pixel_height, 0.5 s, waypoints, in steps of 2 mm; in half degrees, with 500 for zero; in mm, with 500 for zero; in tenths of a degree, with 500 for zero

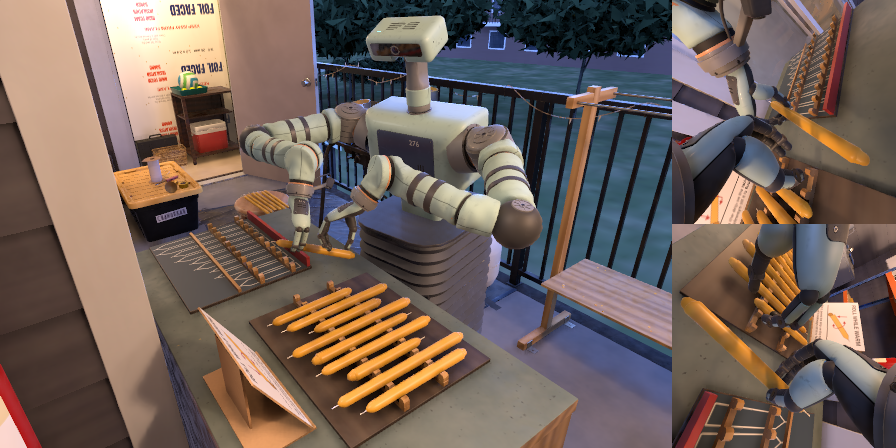R -116 506 935, -28 95 16, 11 20 -97, 15, tips 13 25 104, 18 52 105, 3 53 105. L -17 498 906, -8 99 -14, 100 7 -2, 28, tips 13 -19 104, 18 -60 105, 4 -60 105. Base. Camera 1468, -2 44 90, 100 4 0

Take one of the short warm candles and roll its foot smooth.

R296248478494439520485t502519494i499487495m500494498 L332241470497554481501t499500500i500501500m500500500 B500500500
